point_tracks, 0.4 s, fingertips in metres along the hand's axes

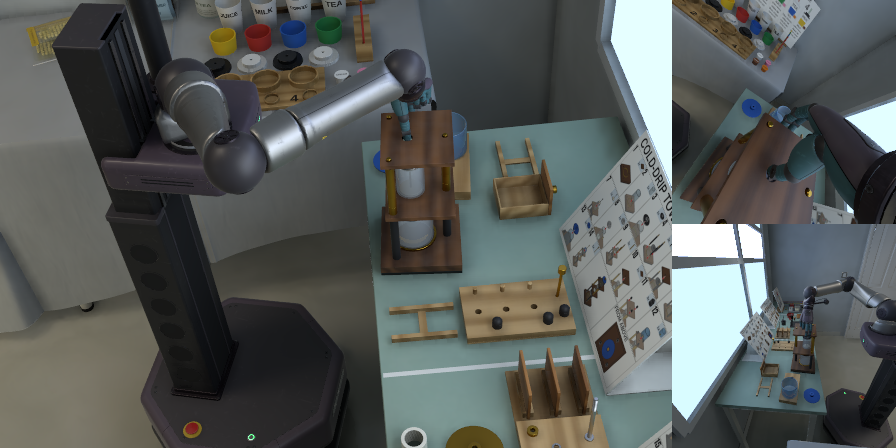R 140 -199 1828, 15 70 70, 5 -72 70, 63, tips 15 8 125, 24 86 125, 6 86 125, -10 43 56, -22 42 51. Base. Camera 1490, -10 -69 -72
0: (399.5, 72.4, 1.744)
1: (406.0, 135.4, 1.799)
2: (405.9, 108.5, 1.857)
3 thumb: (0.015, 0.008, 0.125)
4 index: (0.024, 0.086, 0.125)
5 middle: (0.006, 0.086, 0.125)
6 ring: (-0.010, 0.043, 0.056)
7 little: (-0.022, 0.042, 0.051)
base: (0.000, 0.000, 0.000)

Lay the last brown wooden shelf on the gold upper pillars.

0: (399.7, 75.0, 1.749)
1: (406.1, 135.4, 1.810)
2: (406.0, 113.0, 1.858)
3 thumb: (0.015, 0.010, 0.125)
7 little: (-0.021, 0.042, 0.051)
